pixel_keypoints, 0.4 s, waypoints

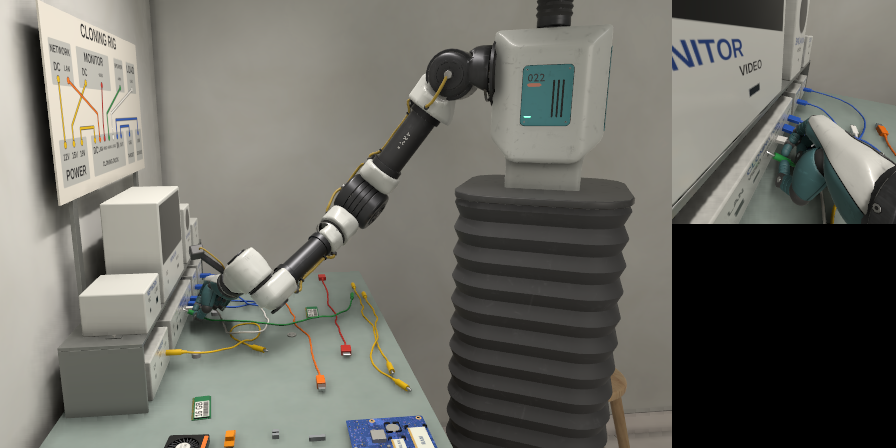R -314 202 1187, -57 80 19, -16 -34 93, 0, tips 14 34 107, 19 53 108, 6 45 62, -10 43 55, -22 42 51. Base. Camera 470, 0 -98 -21

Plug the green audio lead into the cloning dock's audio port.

R388572500359638500359631500t504515492i504485488m500499501r500500500l501500500 B500500500
